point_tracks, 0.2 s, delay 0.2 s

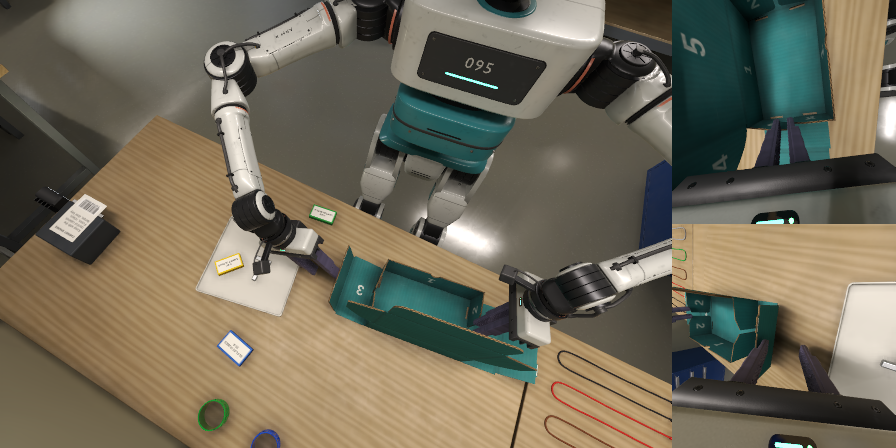R -29 112 758, 47 52 71, -82 -5 57, 57. L 324 232 708, -26 52 81, 32 -75 58, 13. Base. Camera 809, 3 -42 -91
0: (295.1, 245.9, 0.672)
1: (336.2, 271.8, 0.736)
2: (310.3, 267.6, 0.780)
10: (518.9, 311.1, 0.610)
11: (480.2, 320.0, 0.718)
12: (479.5, 333.8, 0.699)
base: (0.000, 0.000, 0.000)

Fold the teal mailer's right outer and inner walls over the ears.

0: (313.1, 253.5, 0.673)
1: (360.3, 278.9, 0.718)
2: (329.6, 275.4, 0.780)
10: (516.3, 312.5, 0.619)
11: (478.7, 320.0, 0.728)
12: (477.7, 334.1, 0.709)
